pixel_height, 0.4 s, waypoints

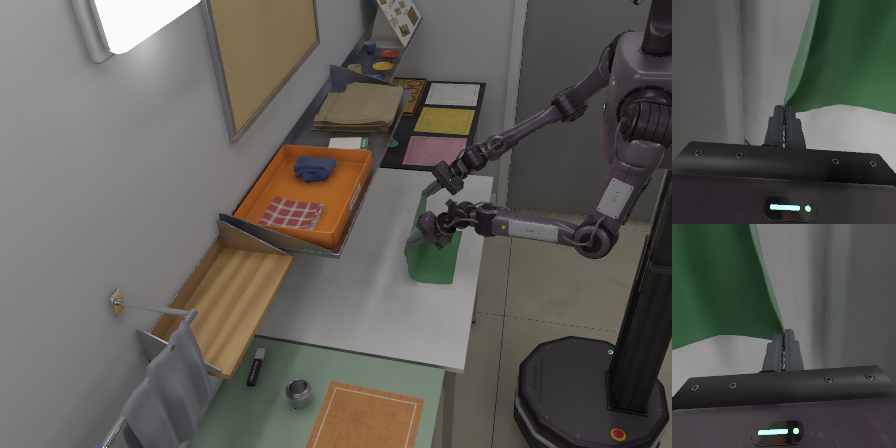R 214 1159 1707, -74 66 11, -64 -75 19, 2. L 138 1160 1449, -68 66 31, 64 75 -19, 2. Base. Camera 1324, -5 59 80, 100 8 0

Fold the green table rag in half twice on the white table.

R428196149500500500498 L414245147500500500498 B500500500
